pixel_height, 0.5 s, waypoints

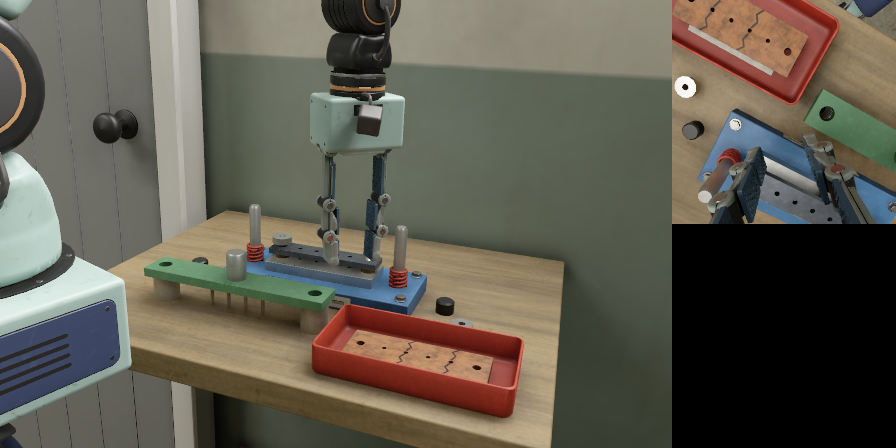R 28 258 702, 1 100 0, -92 1 -39, 42. Base. Camera 355, 1 31 95, 100 -3 0

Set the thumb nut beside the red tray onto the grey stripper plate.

R459289057499470500501
